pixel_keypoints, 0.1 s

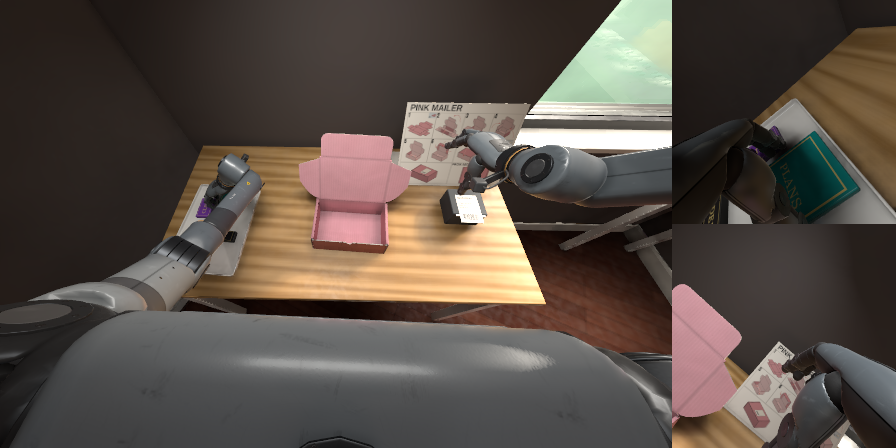R 292 -137 534, -2 19 98, -7 -98 19, 96, tips 17 -13 122, 29 105 124, 6 107 124, -18 107 121. L -410 -92 859, 2 49 87, 100 6 -5, 96, tips 17 11 122, 29 -104 124, 6 -105 125, -18 -105 121. Base. Head 3 61. Camera 1541, 0 -48 -88

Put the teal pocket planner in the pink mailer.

R656371500t500500500i500502499m500500500r500500500 L380434508410466507381464507t500500500i500500500m500500500r500500500 B500500500
